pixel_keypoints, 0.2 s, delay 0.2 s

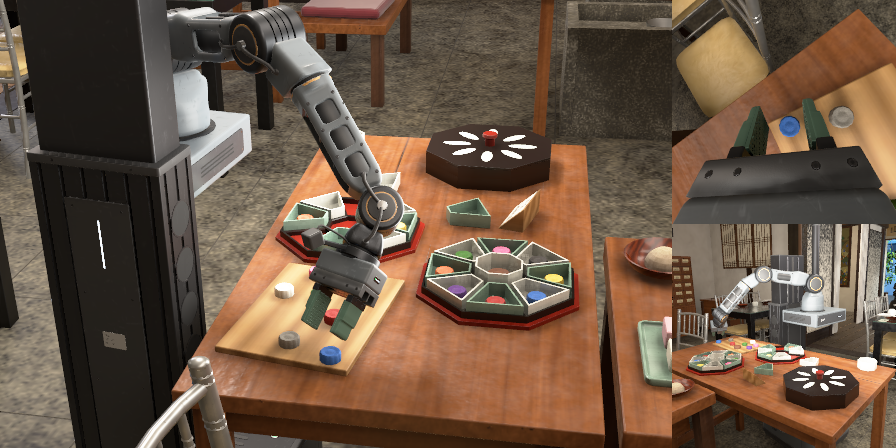R -14 148 1471, -43 88 -21, -78 -24 58, 45. Base. Camera 834, -2 -91 -42

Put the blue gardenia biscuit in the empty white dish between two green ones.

R525559507508675509476655507 B500500500
